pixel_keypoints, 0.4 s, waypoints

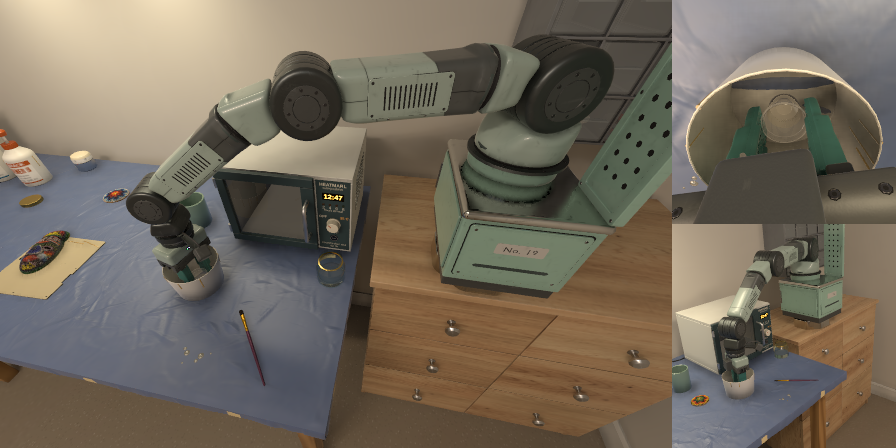R -320 119 660, 1 74 67, 42 -61 67, 37. Camera 556, -1 -74 -67

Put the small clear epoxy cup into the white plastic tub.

R342518496350590488373557504
